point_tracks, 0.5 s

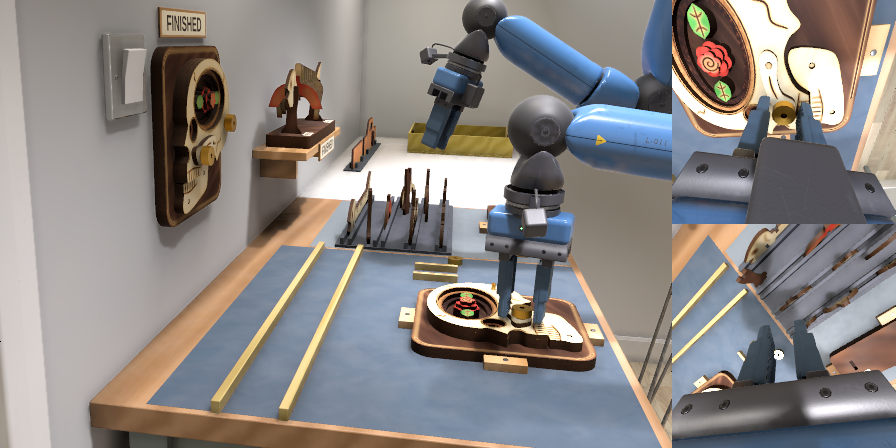R 176 -149 1272, -34 90 28, 59 -3 81, 24. L 230 104 887, -3 97 26, 91 13 -39, 32. Camera 371, 3 -97 -25
0: (460.2, 74.8, 1.239)
1: (428.1, 138.5, 1.255)
2: (439.9, 140.2, 1.290)
10: (530.9, 213.1, 0.856)
11: (542.2, 310.8, 0.877)
12: (500.1, 303.3, 0.897)

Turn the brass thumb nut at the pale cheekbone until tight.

0: (460.1, 74.8, 1.239)
1: (428.1, 138.6, 1.255)
2: (439.9, 140.2, 1.290)
10: (530.4, 212.7, 0.856)
11: (533.5, 302.4, 0.903)
12: (507.2, 310.9, 0.872)
